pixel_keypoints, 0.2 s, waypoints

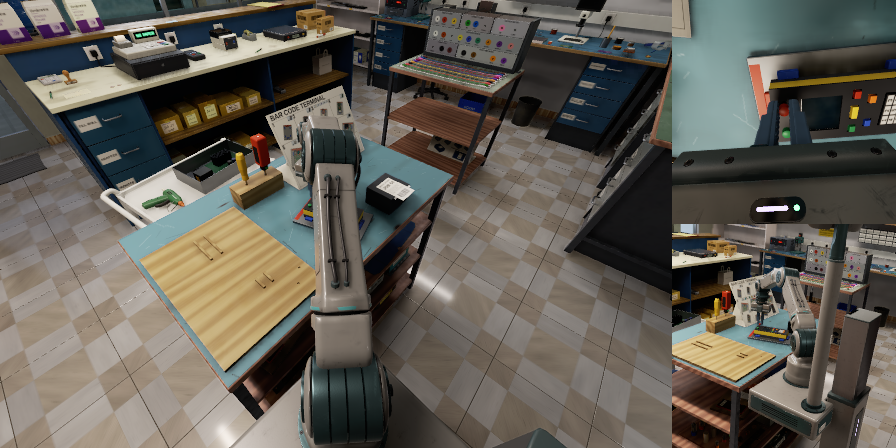R -73 -106 993, 1 71 70, 91 28 -29, 11. Base. Camera 704, 0 -71 -70

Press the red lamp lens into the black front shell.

R476411503475454501481456505 B500500500
